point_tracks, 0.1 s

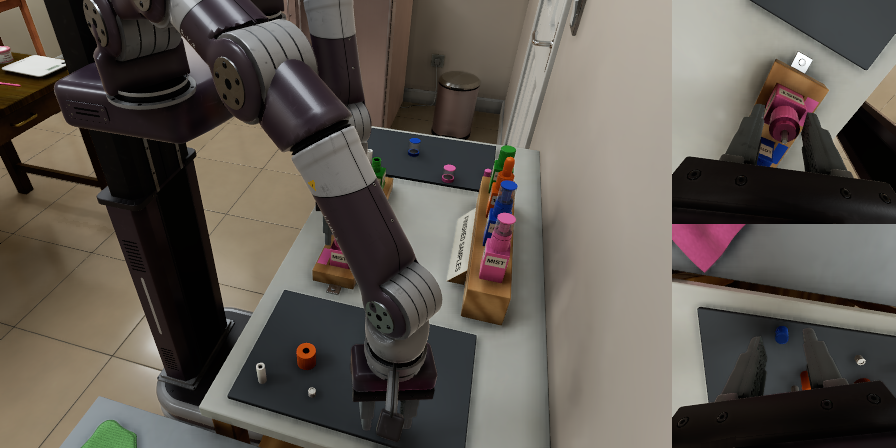R 66 251 637, -1 78 63, -100 2 -4, 42. L 13 22 879, -1 78 63, -100 -2 0, 42. Base. Camera 646, 1 -78 -62
0: (392.5, 359.0, 0.562)
1: (408.3, 413.2, 0.638)
2: (361.7, 414.9, 0.636)
10: (343.4, 179.7, 0.803)
11: (324.8, 234.6, 0.879)
12: (359.2, 235.1, 0.879)
base: (0.000, 0.000, 0.000)

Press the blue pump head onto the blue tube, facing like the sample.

0: (392.4, 359.0, 0.561)
1: (408.2, 413.2, 0.638)
2: (361.6, 414.9, 0.636)
10: (342.9, 179.9, 0.803)
11: (324.8, 235.2, 0.878)
12: (359.1, 234.9, 0.879)
